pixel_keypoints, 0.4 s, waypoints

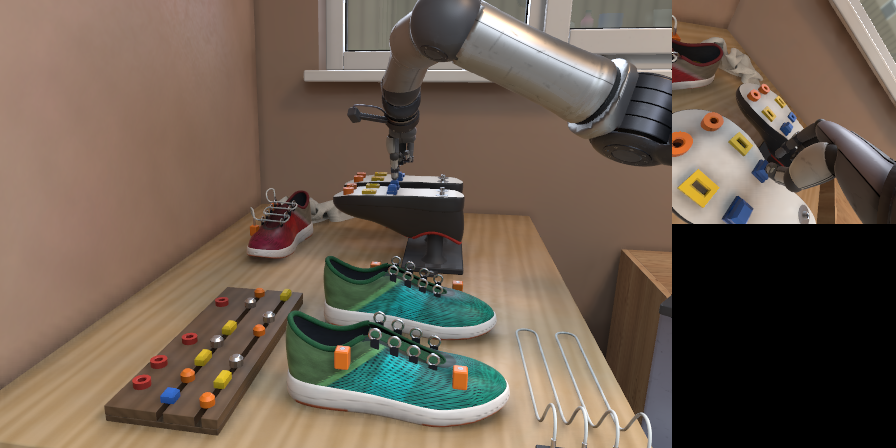R 121 -101 1122, -1 96 28, 22 -27 94, 4, tips 14 28 103, 13 52 105, 5 37 63, -8 34 56. Base. Camera 382, 0 -96 -27

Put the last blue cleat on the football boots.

R560344506558435502559431507t499496502i500501500m500500501r500500500 B500500500
